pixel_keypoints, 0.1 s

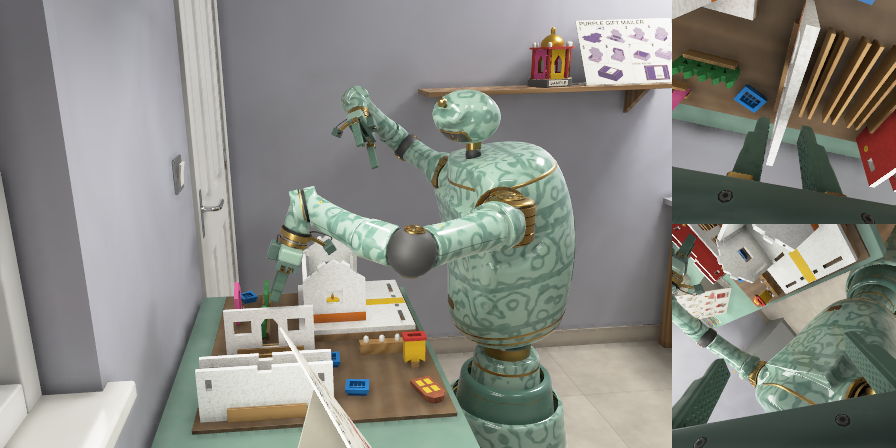R 89 -202 1742, 15 84 -52, 39 44 81, 110. L -133 152 1344, -33 91 25, 8 29 -95, 28. Base. Camera 1479, -3 -96 -28

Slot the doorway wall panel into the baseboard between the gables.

R523347500 L455532501438612501438599501 B500500500
